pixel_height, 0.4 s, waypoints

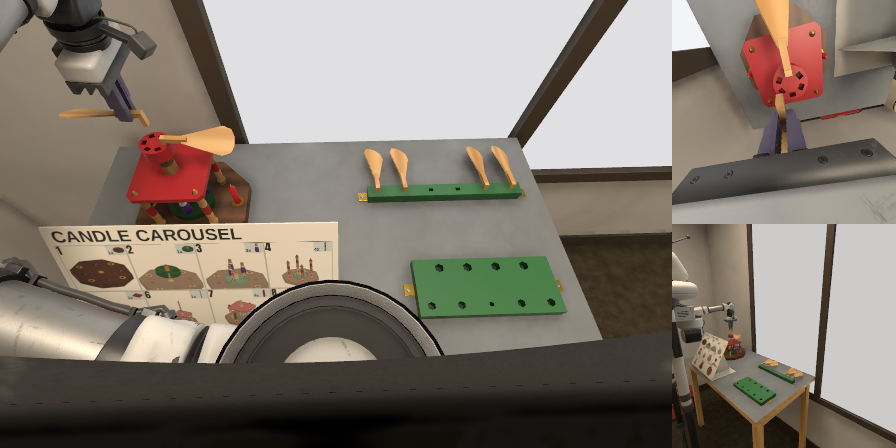R -357 377 440, -12 99 -1, 3 0 -100, 9. Base. Head -2 60. Camera 658, 0 87 50, 100 0 0

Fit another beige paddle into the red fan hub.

R117123268500500500491 B500500500
